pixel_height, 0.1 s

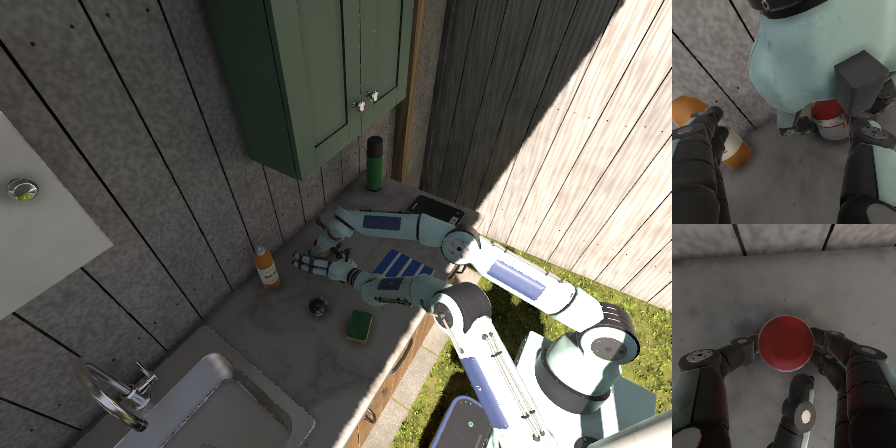R -120 999 843, -35 86 36, 72 0 70, 53, tips 0 -38 176, 15 38 178, -15 38 178. L -133 939 766, -72 13 68, 66 42 62, 152, tips 0 92 177, 15 -91 178, -15 -91 178. Camera 1030, -5 72 70, 100 7 0

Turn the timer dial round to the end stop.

R321247031500500500485t500524493i500481496m500480496 L316252091t500500500
